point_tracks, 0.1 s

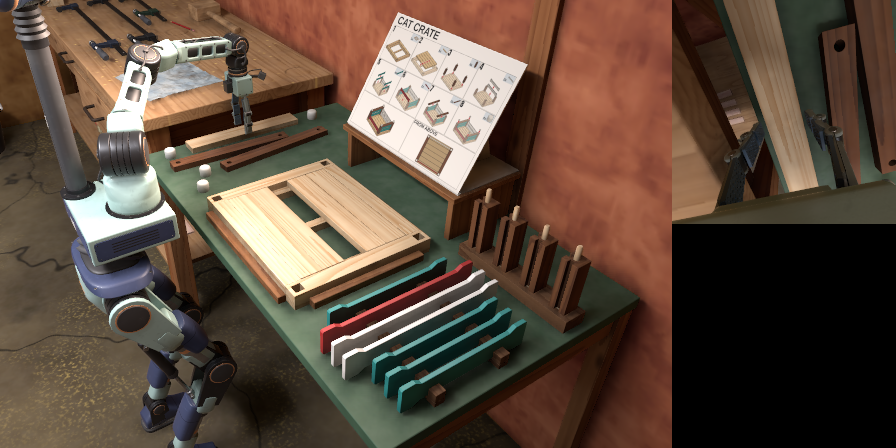R -326 -351 2125, 0 81 58, 55 49 -68, 73. Base. Camera 1001, 0 -81 -58
0: (238.7, 90.4, 2.055)
1: (236.0, 117.7, 2.156)
2: (247.7, 127.7, 2.093)
base: (0.000, 0.000, 0.000)

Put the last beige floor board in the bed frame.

0: (238.8, 92.0, 2.058)
1: (236.2, 119.2, 2.160)
2: (247.9, 129.3, 2.097)
